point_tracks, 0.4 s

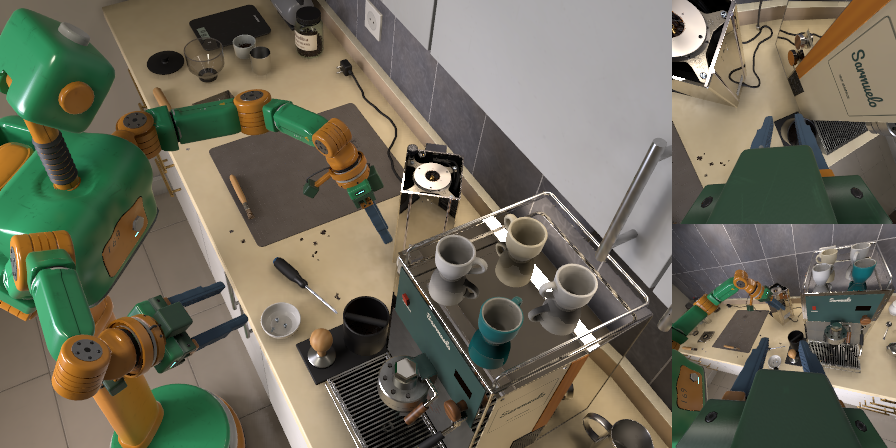R -147 110 908, 55 -19 81, 60 77 -23, 44. L 92 13 1294, 44 71 55, 14 55 -82, 31. Camera 1262, 0 -63 -78
0: (157.4, 333.7, 0.810)
1: (212.3, 285.9, 0.915)
2: (239.1, 323.8, 0.901)
10: (357.0, 183.2, 1.229)
11: (385.8, 237.4, 1.273)
12: (380.5, 222.5, 1.316)

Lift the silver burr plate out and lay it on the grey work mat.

0: (157.7, 333.3, 0.810)
1: (212.4, 285.7, 0.915)
2: (239.2, 323.6, 0.901)
10: (377.2, 145.6, 1.246)
11: (415.9, 194.4, 1.283)
12: (415.4, 177.8, 1.322)
